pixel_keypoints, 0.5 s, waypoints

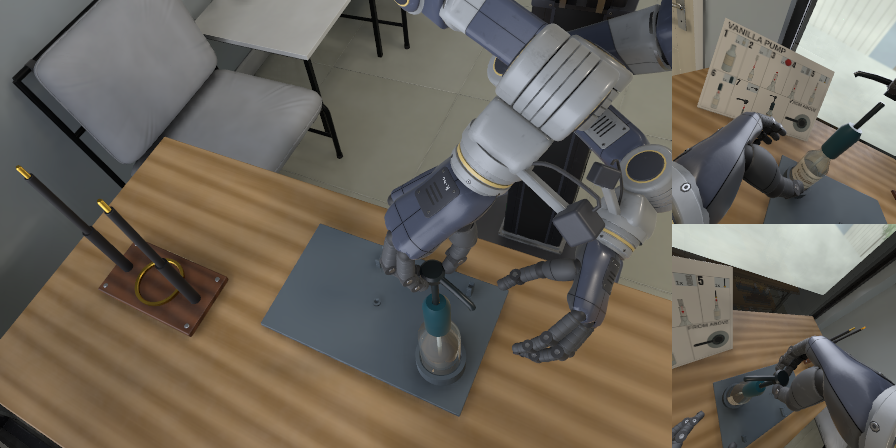R 105 49 579, 19 52 83, -94 33 1, 18, tips 15 31 124, 24 64 125, 6 64 125, -10 42 56, -22 42 51. L 233 117 694, -75 40 52, -7 -83 55, 75, tips 15 -2 124, 21 -92 126, 4 -91 125, -12 -91 122, -28 -93 107. Base. Camera 842, -19 -53 -83

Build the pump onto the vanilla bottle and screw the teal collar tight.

R590474519608566510587575510t504531486i497482494m499484493r500500500l501499501 L772586500669583501688688498t500500500i500500500m500500500r500500500l500500500
